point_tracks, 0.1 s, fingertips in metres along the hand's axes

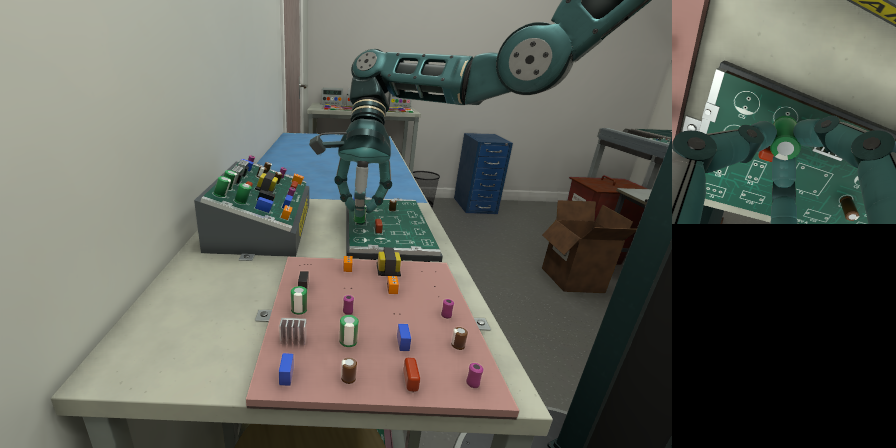R 47 -33 716, -5 91 41, 14 -40 91, 16, tips 0 -15 152, 15 9 152, -15 8 152. Base. Camera 1100, 3 -92 -40
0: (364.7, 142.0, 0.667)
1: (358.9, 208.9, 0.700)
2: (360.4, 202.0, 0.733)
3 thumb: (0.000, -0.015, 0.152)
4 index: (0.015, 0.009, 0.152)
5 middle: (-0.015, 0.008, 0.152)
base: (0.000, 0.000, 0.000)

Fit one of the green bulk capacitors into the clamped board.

0: (363.9, 146.7, 0.674)
1: (359.3, 211.4, 0.713)
2: (360.9, 207.3, 0.732)
3 thumb: (0.000, -0.004, 0.146)
4 index: (0.000, 0.000, 0.143)
5 middle: (0.001, 0.000, 0.143)
